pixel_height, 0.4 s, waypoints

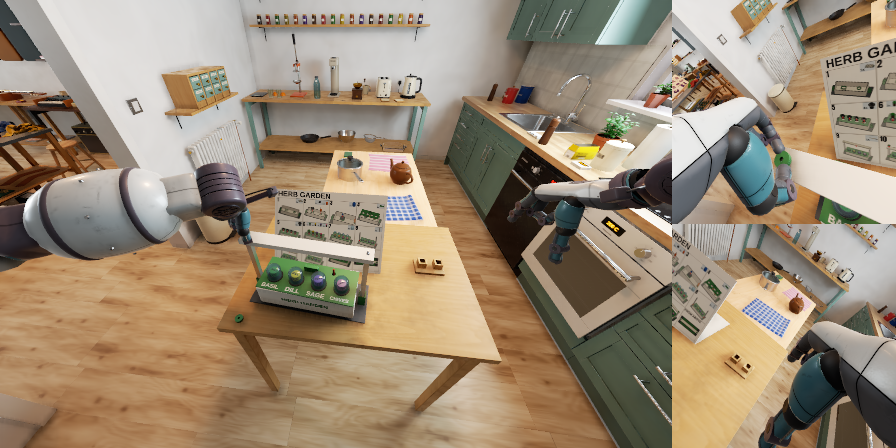R 462 359 385, 0 100 -1, -7 0 100, 80, tips 21 -11 153, 21 124 154, 8 55 93. L -270 454 480, 0 100 0, 55 0 -83, 9, tips 24 -36 133, 26 -76 135, 9 -55 79. Base. Camera 713, 0 65 76, 100 0 0

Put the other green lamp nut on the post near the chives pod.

R515229378500500500474t500518500i500481500m500500500 L243234258500500500491t500496499i501505498m500501501 B500500500
